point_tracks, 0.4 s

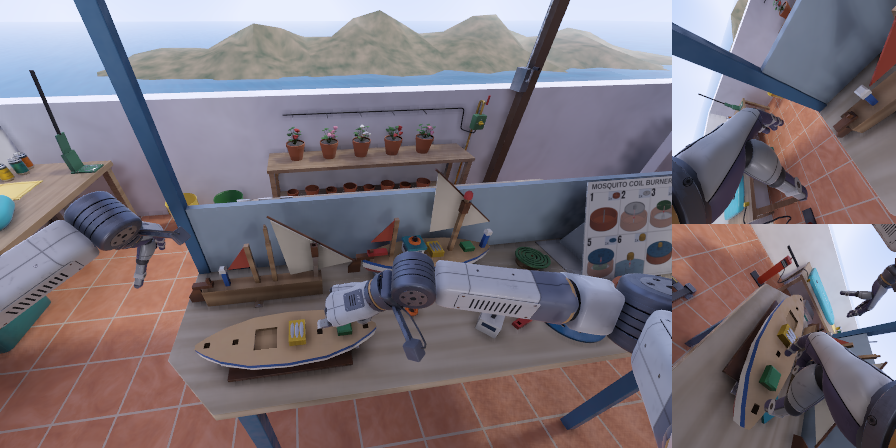R 16 215 589, -5 52 85, -99 8 -10, 52, tips 15 1 124, 15 94 125, 7 44 71, -9 40 62, -21 38 58. L -423 87 613, -32 78 54, 15 60 -79, 96, tips 15 12 123, 21 -106 124, 4 -106 125, -13 -107 122, -28 -104 102. Base. Camera 641, 0 -79 -61
0: (346.8, 307.2, 0.487)
1: (358.5, 319.4, 0.593)
2: (325.8, 323.4, 0.585)
3: (0.015, 0.001, 0.124)
4: (0.015, 0.094, 0.125)
5: (0.007, 0.044, 0.071)
6: (-0.009, 0.040, 0.062)
7: (-0.021, 0.038, 0.058)
10: (145.5, 219.9, 0.548)
11: (137.9, 281.2, 0.567)
12: (158.1, 244.6, 0.658)
13: (0.015, 0.012, 0.123)
14: (0.021, -0.106, 0.124)
15: (0.004, -0.106, 0.125)
16: (-0.013, -0.107, 0.122)
17: (-0.028, -0.104, 0.102)
base: (0.000, 0.000, 0.000)

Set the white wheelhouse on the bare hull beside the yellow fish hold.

0: (385.0, 288.6, 0.490)
1: (392.1, 313.1, 0.584)
2: (357.9, 312.1, 0.583)
3: (0.015, 0.000, 0.125)
5: (0.007, 0.044, 0.073)
6: (-0.010, 0.040, 0.066)
7: (-0.021, 0.039, 0.059)
10: (145.4, 219.9, 0.548)
11: (137.8, 281.2, 0.567)
12: (158.0, 244.6, 0.658)
